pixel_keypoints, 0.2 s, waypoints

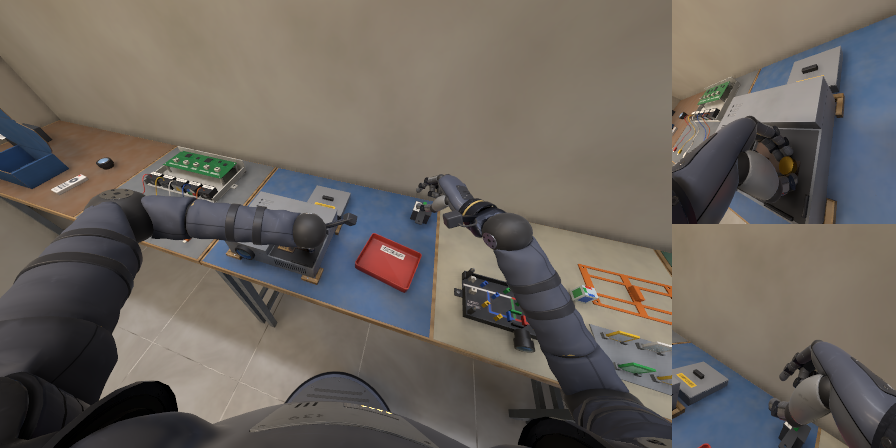R 223 -71 591, -38 9 92, 4 -99 11, 16, tips 15 25 125, 15 68 126, 6 44 75, -10 40 66, -22 39 59. L -78 59 664, 0 64 77, 35 72 -60, 23, tips 14 -27 124, 24 -65 125, 6 -65 125, -10 -43 56, -22 -42 51. Base. Head 4 50. Camera 631, 0 -64 -77

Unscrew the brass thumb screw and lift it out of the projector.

R623442501583471499583447501t500500500i500500500m500500500r500500500l500500500 L467488500471540494474518505t500503500i500497500m500497500r500501503l501501503 B500500501
